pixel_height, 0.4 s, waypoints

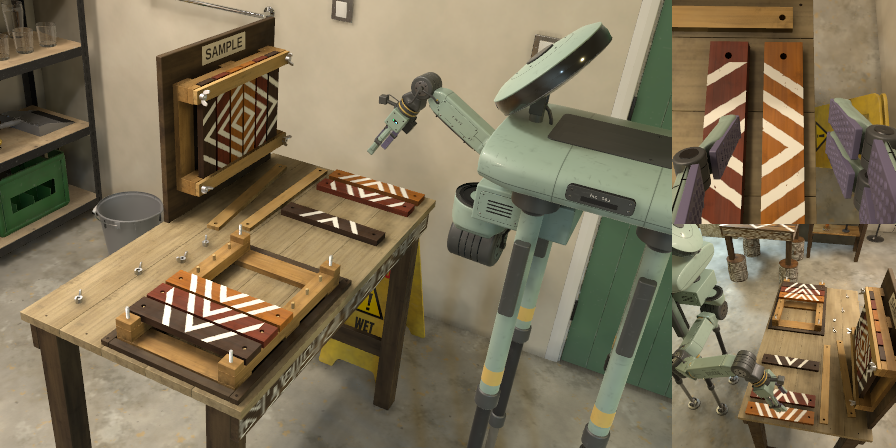R 188 859 2010, -46 86 24, 46 0 89, 64. Base. Camera 1006, 4 49 87, 100 -7 0

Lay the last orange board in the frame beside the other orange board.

R376179033500500500500 B500500500
